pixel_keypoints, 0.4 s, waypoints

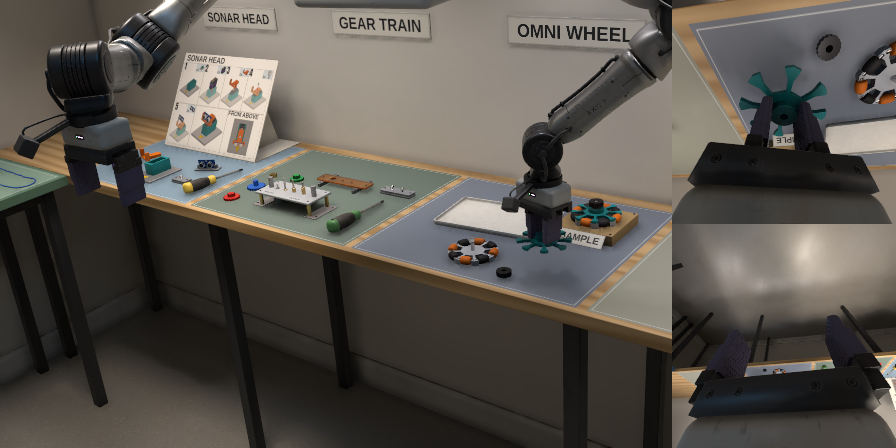R -325 -50 1215, 11 91 39, -78 -16 60, 94. L 394 17 1606, 11 91 40, -53 -28 80, 29. Base. Camera 1600, -11 -91 -39

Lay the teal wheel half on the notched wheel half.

L672407527663492521685496532 B500500500
